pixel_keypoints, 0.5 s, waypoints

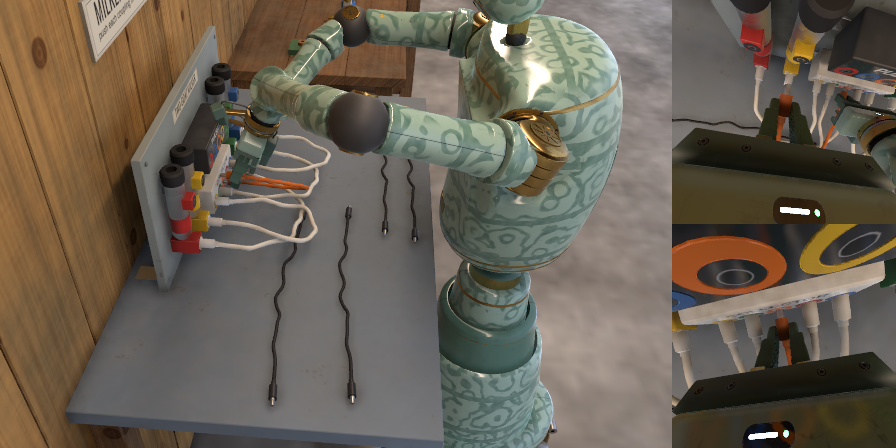R -233 -104 1540, -43 67 60, 7 -64 77, 15. L -201 -103 1326, -43 67 60, 9 -63 77, 15. Base. Camera 983, 1 -77 -64

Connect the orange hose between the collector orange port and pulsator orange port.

R416376500397436504399429496 L422356501401420496400428505 B500500500
